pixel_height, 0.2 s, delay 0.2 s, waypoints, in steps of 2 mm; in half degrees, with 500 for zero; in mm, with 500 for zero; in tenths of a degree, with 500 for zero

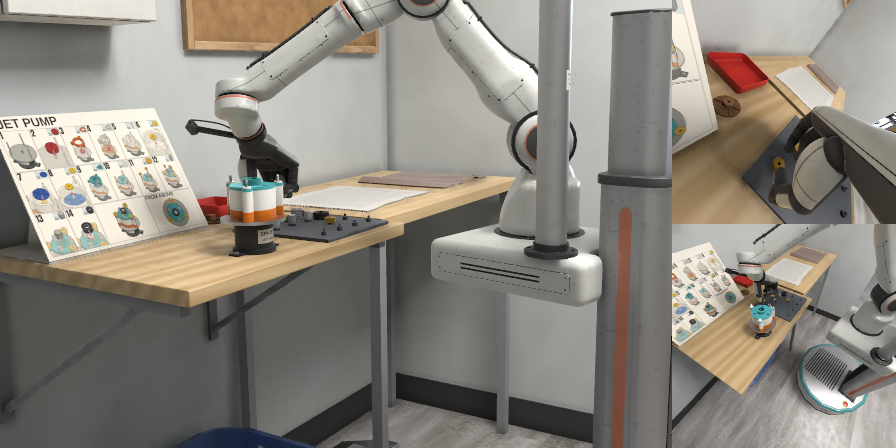R -167 294 1748, 1 100 2, 34 -2 94, 16, tips 24 40 155, 25 93 156, 9 62 105, -14 57 94, -30 55 85. Base. Camera 1174, 0 18 98, 100 2 0

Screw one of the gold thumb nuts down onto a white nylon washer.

R262217438500499500500t500500500i500500501m500500500l500500499 B500499500
